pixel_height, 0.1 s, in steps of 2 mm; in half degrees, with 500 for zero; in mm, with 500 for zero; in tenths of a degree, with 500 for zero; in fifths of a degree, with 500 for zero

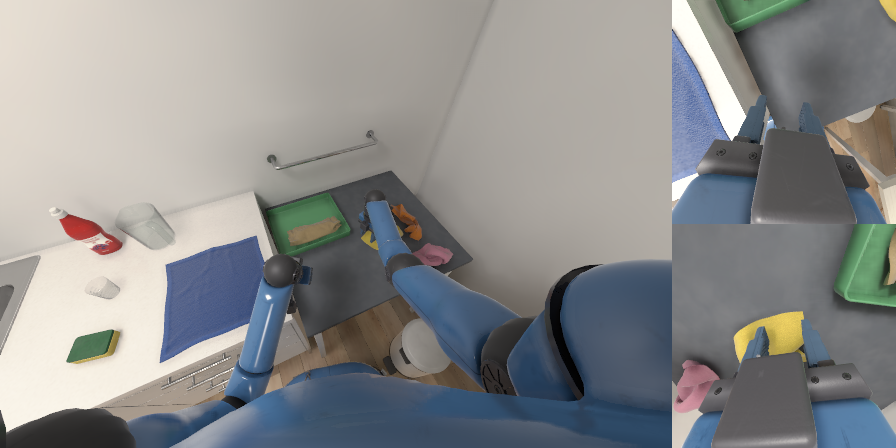R 142 808 565, 0 100 0, -66 1 75, 48. L -113 673 313, 5 93 37, 99 0 -14, 48. Base. Head -10 52. Camera 1635, 0 79 61, 100 0 0

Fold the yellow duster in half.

R367237405500501500500 B500500500
